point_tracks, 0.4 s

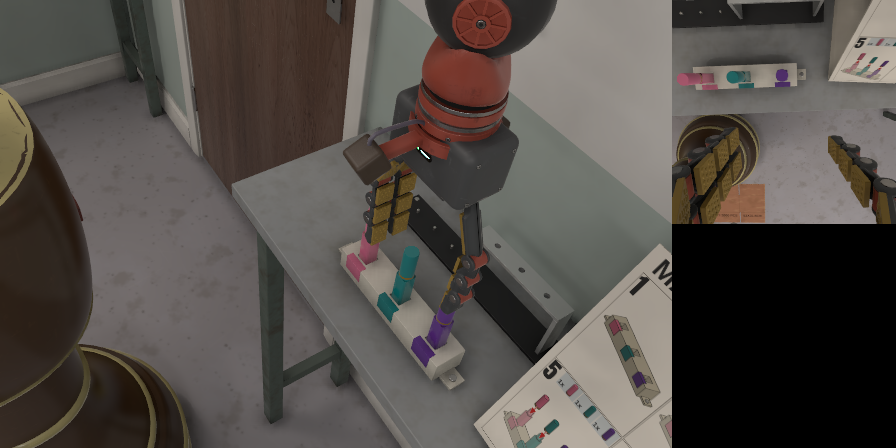R 79 34 618, -6 65 75, 54 66 -52, 90. Base. Camera 729, 7 -65 -76
0: (442.1, 168.4, 0.528)
1: (384.6, 220.8, 0.647)
2: (455.2, 300.2, 0.589)
base: (0.000, 0.000, 0.000)

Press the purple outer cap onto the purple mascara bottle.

done
